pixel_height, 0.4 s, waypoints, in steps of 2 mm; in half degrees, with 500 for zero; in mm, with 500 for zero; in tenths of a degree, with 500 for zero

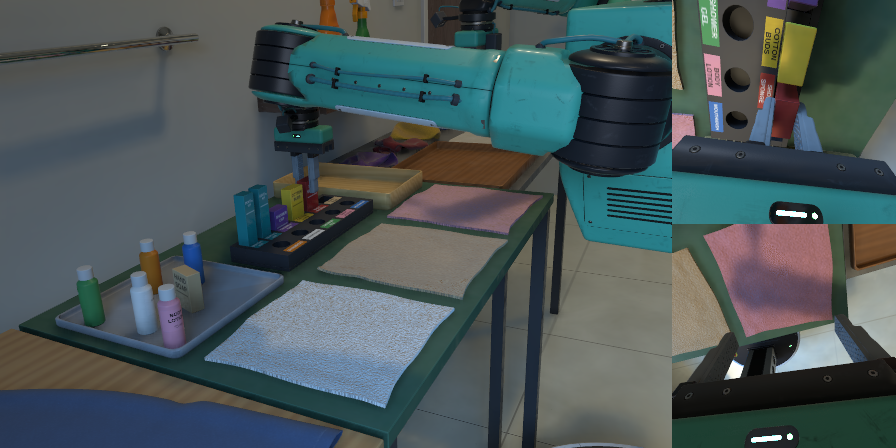R 270 185 1270, 0 100 0, 57 0 82, 110. L -78 344 1222, 0 100 0, -88 0 48, 21. Base. Camera 1173, -2 33 94, 100 6 0

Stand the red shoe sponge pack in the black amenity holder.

R475092494500500500500 L306191407500500500496 B500499500
